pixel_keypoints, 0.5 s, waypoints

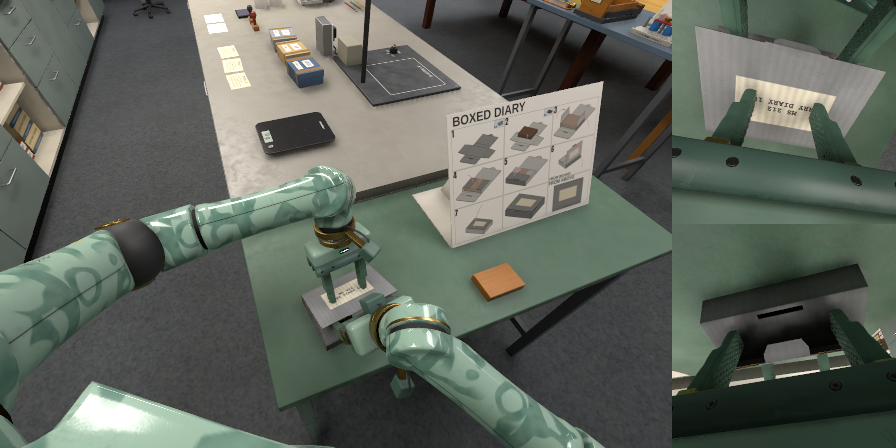R 47 170 586, -26 14 95, -89 36 -29, 90. L 21 124 606, 16 84 52, -89 35 -29, 56. Base. Camera 610, 0 -64 -77

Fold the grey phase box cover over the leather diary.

R566697474561651480509693478 L501526512493612511526588510 B500500500
